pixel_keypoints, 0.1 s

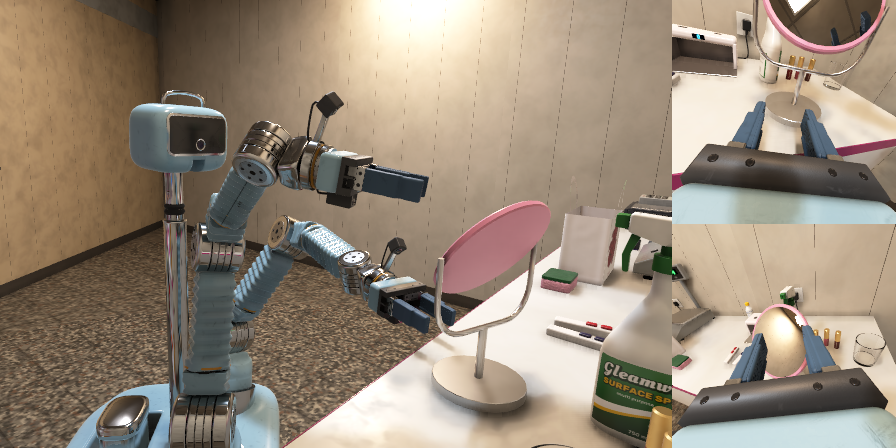R 105 -48 595, 94 23 -25, -30 17 -94, 50. L 164 157 746, 55 26 -80, -83 7 -55, 50. Camera 1245, 4 -98 -19

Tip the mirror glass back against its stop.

done
